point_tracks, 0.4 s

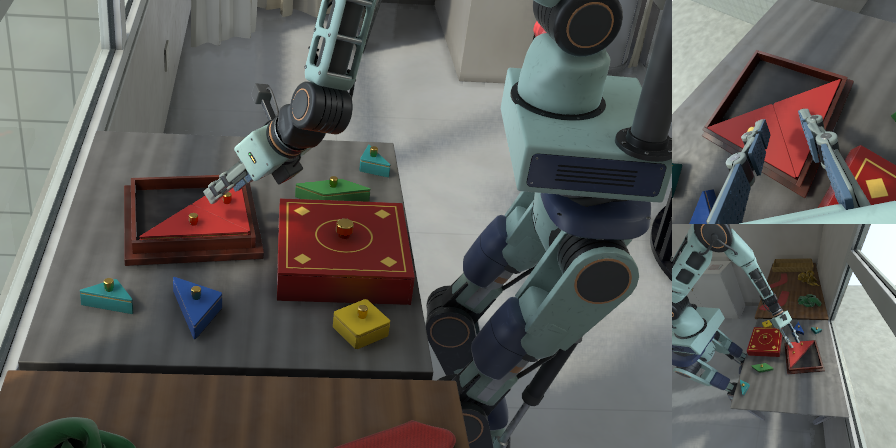R -173 -61 1569, -54 35 76, 65 -39 65, 42. Camera 943, 7 -83 -56
0: (263.6, 154.3, 1.478)
1: (212.6, 192.0, 1.549)
2: (240.7, 177.7, 1.589)

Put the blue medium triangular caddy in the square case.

0: (256.9, 188.3, 1.390)
1: (205.1, 225.7, 1.465)
2: (236.6, 210.8, 1.504)
